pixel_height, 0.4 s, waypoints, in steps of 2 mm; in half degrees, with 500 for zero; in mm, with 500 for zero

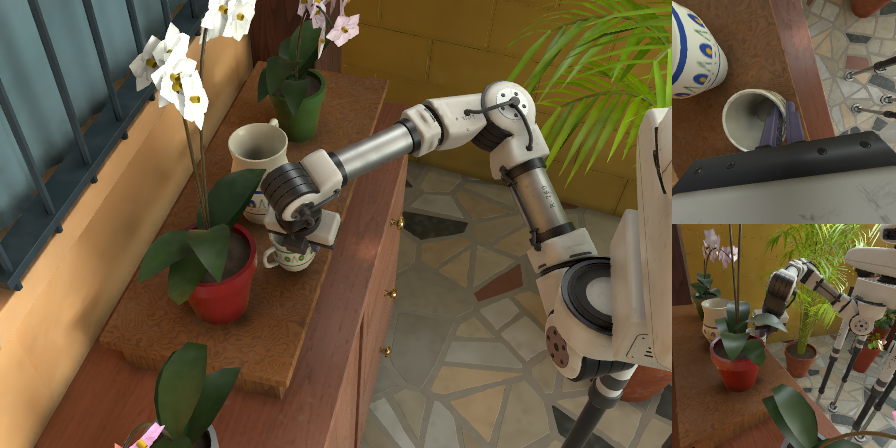R -39 884 785, 10 92 38, 95 3 -32, 7. Camera 1972, 0 73 68, 100 0 0

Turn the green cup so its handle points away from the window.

R310240545500496500493
